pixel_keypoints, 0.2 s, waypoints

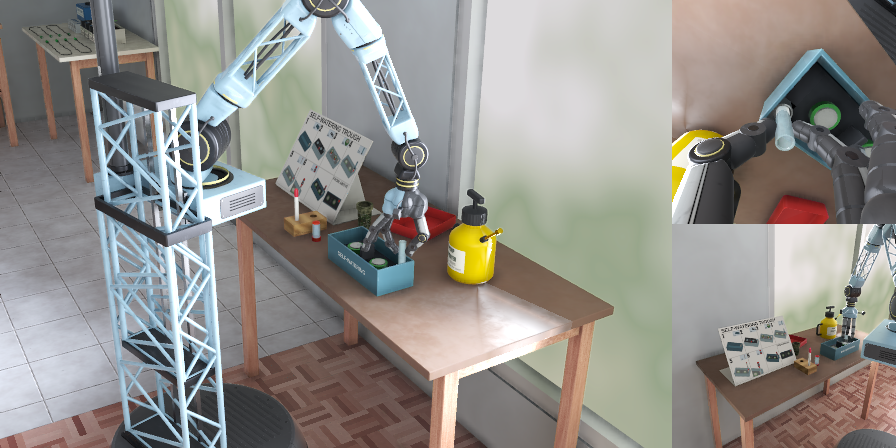R 180 63 2201, -3 90 43, -92 -19 33, 14, tips 0 -20 175, 30 94 176, 0 18 178, -30 95 176. Base. Camera 1855, 0 -91 -41

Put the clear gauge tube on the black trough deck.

R568474500569535501561532499t500505498i500500500m500491497r500500500 B500500500
